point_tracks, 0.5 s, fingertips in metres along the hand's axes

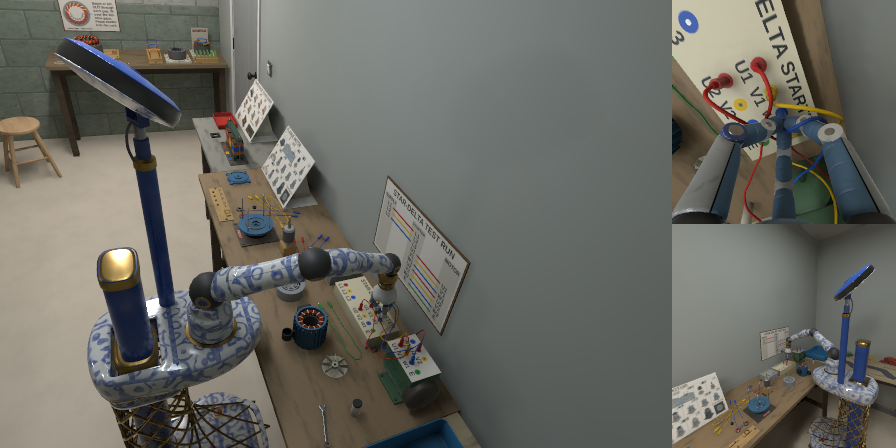R 170 325 1619, -3 76 65, 87 34 -36, 1, tips 0 -9 145, 8 5 145, -6 4 144. Base. Camera 1302, 11 -80 -59
0: (384.6, 289.4, 1.542)
1: (378.6, 309.8, 1.623)
2: (383.7, 312.2, 1.616)
3 thumb: (0.000, -0.009, 0.145)
4 index: (0.008, 0.005, 0.145)
5 middle: (-0.006, 0.004, 0.144)
base: (0.000, 0.000, 0.000)

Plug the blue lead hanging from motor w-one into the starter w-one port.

0: (383.6, 293.1, 1.552)
1: (377.8, 313.3, 1.634)
2: (382.6, 315.5, 1.626)
3 thumb: (0.000, 0.003, 0.139)
4 index: (-0.009, -0.005, 0.134)
5 middle: (0.009, -0.005, 0.134)
